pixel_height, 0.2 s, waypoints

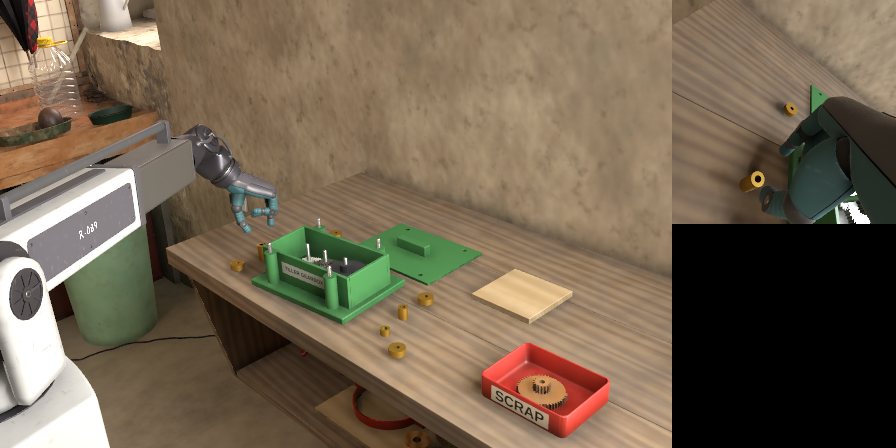R -209 660 1447, 1 100 0, 88 -1 48, 20, tips 15 20 122, 15 74 123, 6 37 87, -9 32 78, -18 32 70. Base. Camera 743, -3 42 91, 100 7 0

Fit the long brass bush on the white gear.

R259235056500500500501t500499500i500501500m500499501r500500499l501500500 B500500500
